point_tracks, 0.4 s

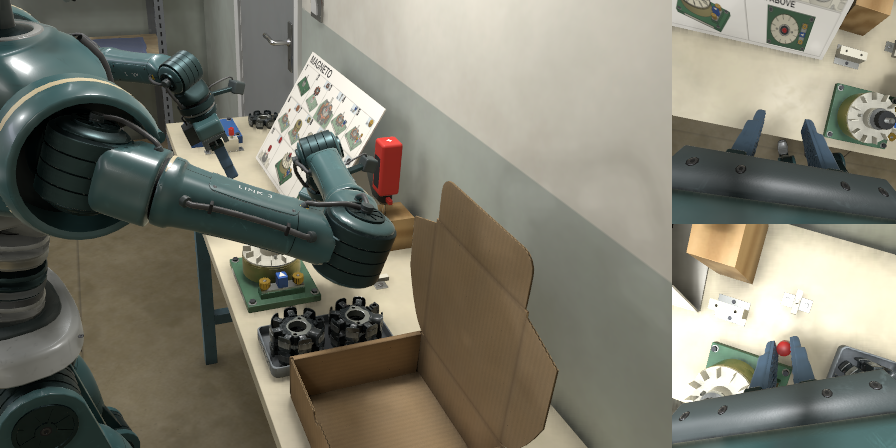R 14 36 1213, 19 70 69, 76 34 -55, 17. L -211 -113 1347, 32 76 57, 33 47 -82, 47. Base. Camera 720, 3 -87 -49
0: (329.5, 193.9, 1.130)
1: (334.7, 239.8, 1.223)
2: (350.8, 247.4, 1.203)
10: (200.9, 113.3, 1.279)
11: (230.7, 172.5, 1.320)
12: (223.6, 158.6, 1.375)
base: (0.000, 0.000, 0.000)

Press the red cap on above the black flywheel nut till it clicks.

0: (270.7, 163.9, 1.128)
1: (282.2, 213.1, 1.219)
2: (293.7, 218.4, 1.203)
10: (200.8, 113.2, 1.279)
11: (230.7, 172.4, 1.320)
12: (223.6, 158.5, 1.375)
